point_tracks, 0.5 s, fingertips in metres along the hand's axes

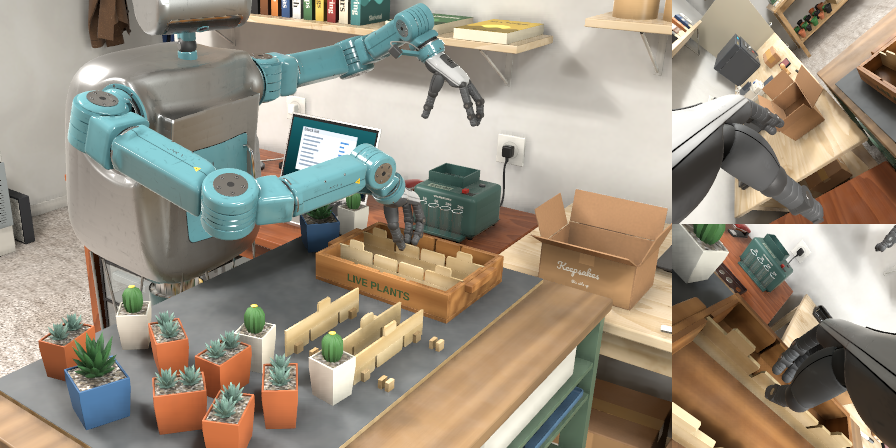R 140 33 1598, 13 92 38, 60 -37 71, 15, tips 15 32 124, 21 62 125, 4 62 125. L 252 -236 1761, 0 93 37, -85 -20 48, 96, tips 15 12 123, 21 -106 124, 4 -106 125. Base. Camera 695, 1 -93 -37
0: (398.9, 183.5, 1.553)
1: (400.0, 242.9, 1.586)
2: (409.3, 236.2, 1.610)
3 thumb: (0.015, 0.032, 0.124)
4 index: (0.021, 0.062, 0.125)
5 middle: (0.004, 0.062, 0.125)
10: (452.1, 61.4, 1.716)
11: (425.1, 112.6, 1.789)
12: (473.6, 119.5, 1.732)
13 thumb: (0.015, 0.012, 0.123)
14 index: (0.021, -0.106, 0.124)
15 middle: (0.004, -0.106, 0.125)
base: (0.000, 0.000, 0.000)

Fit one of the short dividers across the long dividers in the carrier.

0: (394.6, 149.8, 1.467)
1: (393.0, 213.4, 1.501)
2: (407.2, 208.1, 1.519)
10: (451.9, 61.4, 1.716)
11: (424.9, 112.6, 1.789)
12: (473.4, 119.5, 1.733)
